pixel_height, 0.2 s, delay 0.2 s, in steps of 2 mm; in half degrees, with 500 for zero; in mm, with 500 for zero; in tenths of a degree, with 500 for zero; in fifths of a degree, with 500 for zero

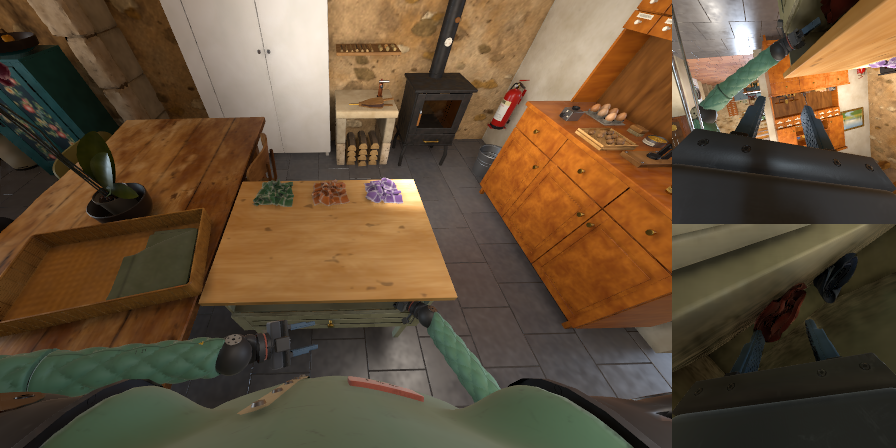R 241 1004 457, -65 24 72, -75 -36 -56, 58. L -70 716 179, 88 38 30, -16 -37 92, 51. Base. Head 0 50. Camera 1608, 0 77 64, 100 0 0

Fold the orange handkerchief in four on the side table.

R391289303500500500500 L311334446500500500500 B500500500
